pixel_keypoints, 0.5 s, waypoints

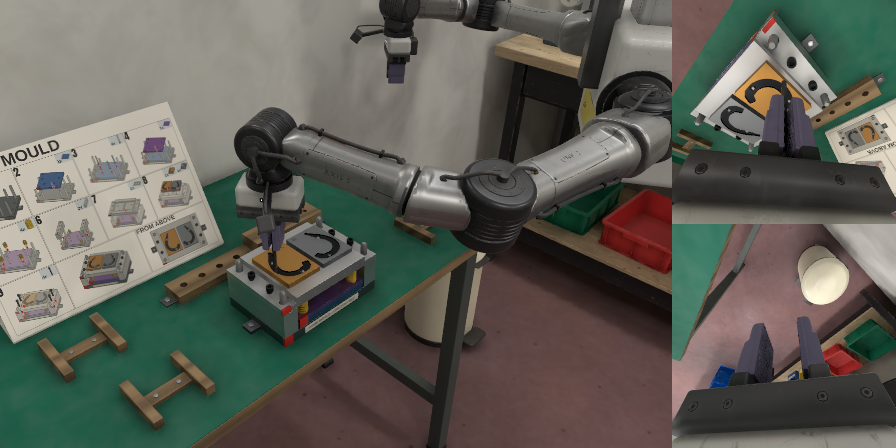R 148 -370 1559, -1 83 56, -4 -56 83, 28. L -99 22 990, 0 83 56, -99 -9 12, 6. Base. Camera 754, 1 -83 -56

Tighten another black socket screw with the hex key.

R561206500 L426429487424531482436526493 B500500500
